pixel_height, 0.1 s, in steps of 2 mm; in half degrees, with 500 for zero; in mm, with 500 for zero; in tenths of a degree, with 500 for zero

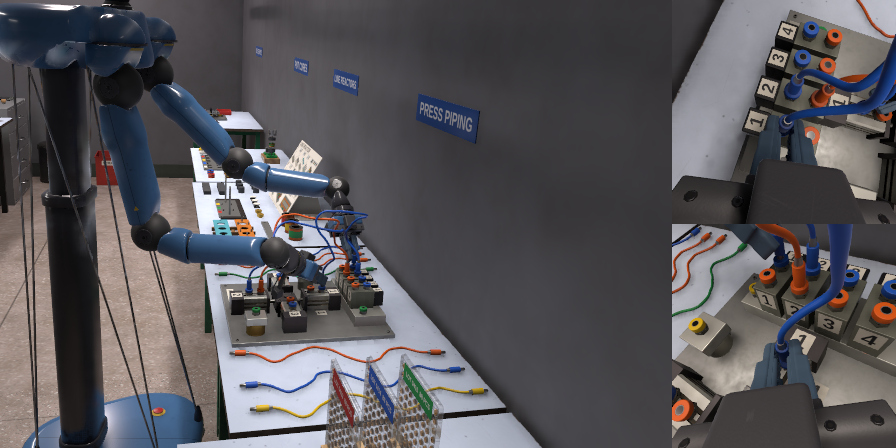R -1 660 1640, 52 55 65, 78 -1 -62, 12. L 90 628 1753, 25 76 -60, -93 0 -38, 12. Base. Camera 1559, 2 29 96, 100 -7 0

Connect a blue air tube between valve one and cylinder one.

R318284441497500503488 L351262456503500502489 B500500500
